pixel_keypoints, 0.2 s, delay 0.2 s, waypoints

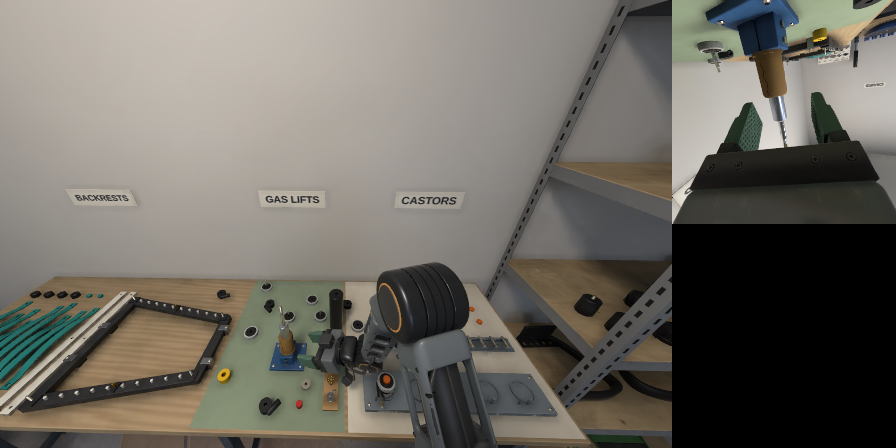R -79 364 655, -88 18 43, -31 47 -83, 62. Base. Camera 766, 0 -87 -49

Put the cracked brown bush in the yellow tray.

R502675555472657540461695542 B501500500
